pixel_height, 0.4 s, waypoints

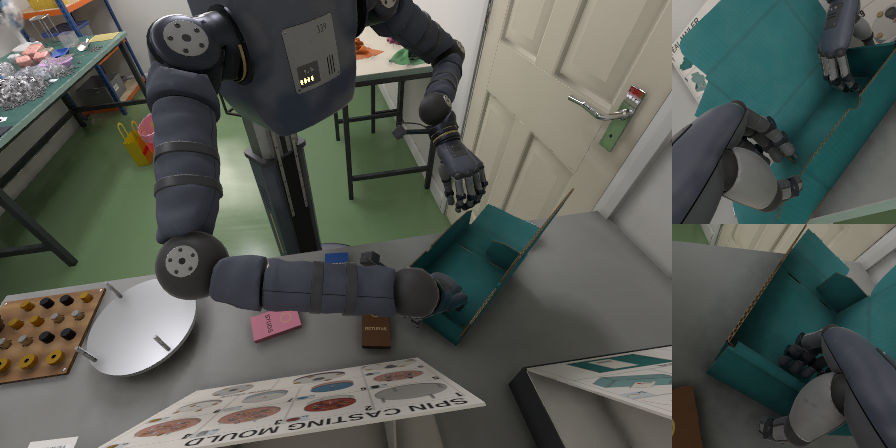R 137 609 334, -2 100 -2, 73 2 69, 57, tips 15 11 125, 21 83 125, 4 83 125, -12 84 122, -27 85 109. L 231 522 554, 10 95 -30, -27 32 91, 22, tips 15 -28 125, 21 -66 126, 4 -65 125, -13 -66 122, -27 -68 109. Base. Camera 634, -6 71 70, 100 9 0

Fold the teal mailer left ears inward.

R428311013500500500501t500500500i500500500m500500500r500500500l500499500 L460202103505503502499t500500500i500500500m500500500r500500500l500500500 B500500500
